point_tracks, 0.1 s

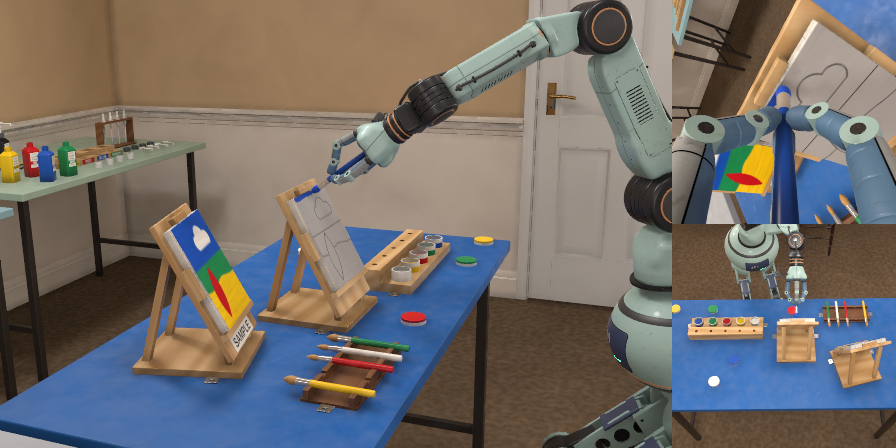R 1 -101 1608, -73 52 45, 58 82 -1, 6, tips 0 -11 145, 10 5 145, -9 5 145. Base. Camera 608, -1 -97 -25
0: (379.9, 139.8, 1.555)
1: (331.8, 168.3, 1.609)
2: (339.1, 178.6, 1.608)
3: (0.000, -0.011, 0.145)
4: (0.010, 0.005, 0.145)
5: (-0.009, 0.005, 0.145)
base: (0.000, 0.000, 0.000)

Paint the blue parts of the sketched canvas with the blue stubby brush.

0: (384.6, 137.4, 1.580)
1: (336.4, 164.5, 1.634)
2: (345.2, 176.8, 1.634)
3: (0.000, 0.008, 0.133)
4: (-0.014, -0.009, 0.126)
5: (0.014, -0.008, 0.126)
